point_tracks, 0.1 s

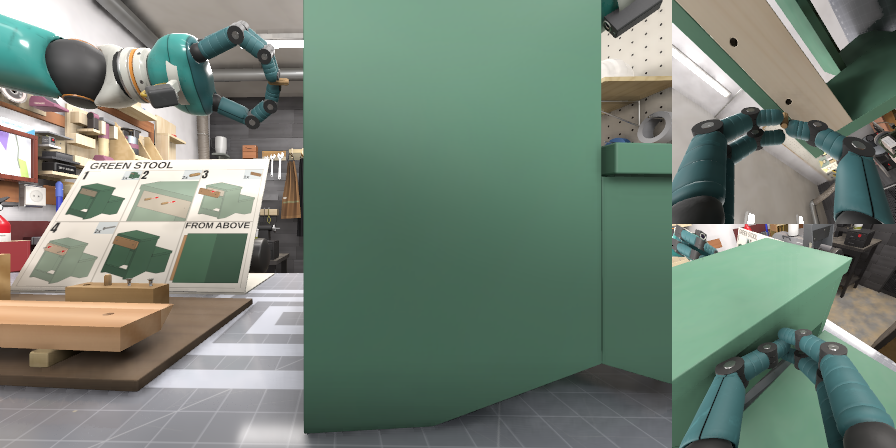R 169 -164 324, -68 47 56, 64 0 77, 0, tips 0 -2 142, 12 2 146, -12 1 146. L -70 -181 351, 100 -1 7, -4 71 70, 0, tips 0 10 129, 12 -9 130, -12 -6 130. Base. Head 25 0. Camera 1080, 0 -100 0
0: (607.4, -16.9, 0.257)
1: (478.3, 78.2, 0.316)
2: (482.4, 84.9, 0.332)
3: (0.000, -0.002, 0.142)
4: (0.012, 0.002, 0.146)
5: (-0.012, 0.001, 0.146)
10: (180.4, 76.5, 0.342)
11: (280.3, 87.4, 0.358)
12: (278.7, 70.0, 0.344)
13: (0.000, 0.010, 0.129)
14: (0.012, -0.009, 0.130)
15: (-0.012, -0.006, 0.130)
base: (0.000, 0.000, 0.000)
head: (0.438, 0.000)

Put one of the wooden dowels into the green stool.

0: (600.4, -16.3, 0.258)
1: (473.1, 78.5, 0.317)
2: (477.3, 85.2, 0.332)
3: (0.000, -0.005, 0.143)
4: (0.012, -0.001, 0.145)
5: (-0.012, -0.001, 0.145)
10: (188.1, 81.8, 0.345)
11: (286.7, 91.5, 0.359)
12: (285.2, 74.6, 0.345)
13: (0.000, 0.008, 0.128)
14: (0.012, -0.005, 0.128)
base: (0.000, 0.000, -0.001)
head: (0.436, 0.001)
